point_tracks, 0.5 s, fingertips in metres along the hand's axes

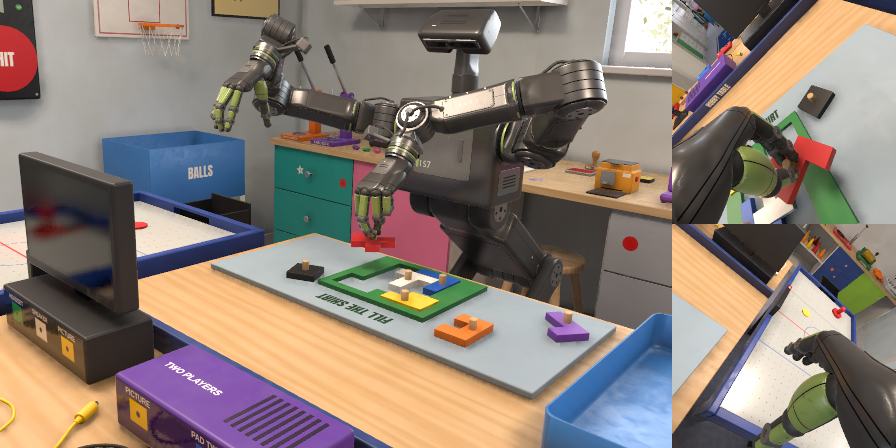R -193 -218 1398, -3 96 27, -67 18 -72, 96, tips 15 -12 123, 21 106 124, 4 106 125, -13 107 122, -28 104 102. L 71 10 1223, 0 97 24, 70 -17 69, 5, tips 15 -36 125, 24 -54 125, 6 -57 126, -10 -41 62, -21 -40 56. Base. Camera 436, 4 -96 -27
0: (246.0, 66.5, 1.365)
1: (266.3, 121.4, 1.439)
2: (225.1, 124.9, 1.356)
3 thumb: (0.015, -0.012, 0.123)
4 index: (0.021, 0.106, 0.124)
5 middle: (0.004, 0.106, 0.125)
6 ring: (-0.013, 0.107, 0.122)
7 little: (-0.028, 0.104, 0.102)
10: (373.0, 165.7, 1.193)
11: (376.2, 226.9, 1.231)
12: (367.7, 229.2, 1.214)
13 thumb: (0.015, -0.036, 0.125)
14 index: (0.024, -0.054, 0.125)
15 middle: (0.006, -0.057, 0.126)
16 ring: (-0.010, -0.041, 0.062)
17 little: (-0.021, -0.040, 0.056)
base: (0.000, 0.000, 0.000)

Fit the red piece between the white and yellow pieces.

0: (246.0, 66.6, 1.365)
1: (266.3, 121.4, 1.439)
2: (225.1, 125.0, 1.356)
10: (395.5, 173.1, 1.129)
11: (396.8, 238.1, 1.163)
12: (396.2, 240.7, 1.144)
13 thumb: (0.015, -0.041, 0.124)
14 index: (0.023, -0.051, 0.125)
15 middle: (0.007, -0.053, 0.125)
16 ring: (-0.010, -0.042, 0.061)
